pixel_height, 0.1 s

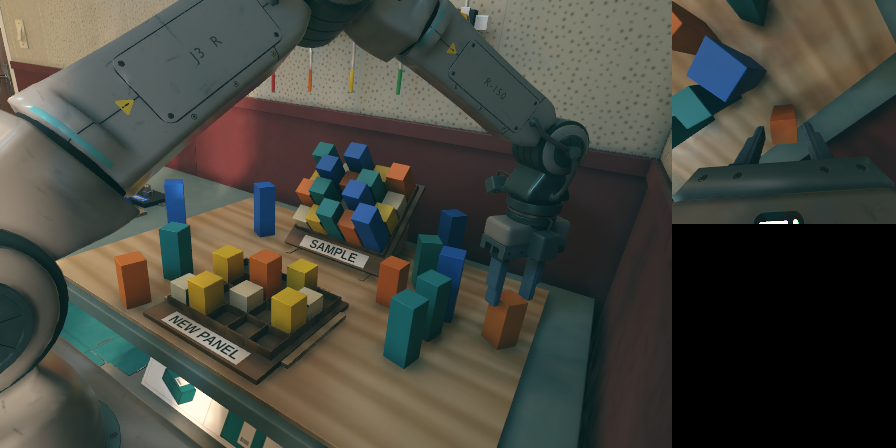R 283 312 528, 1 100 0, 94 0 34, 54. Base. Camera 408, 3 38 92, 100 -7 0

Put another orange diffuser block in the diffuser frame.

R507299085500500500500 B500500500
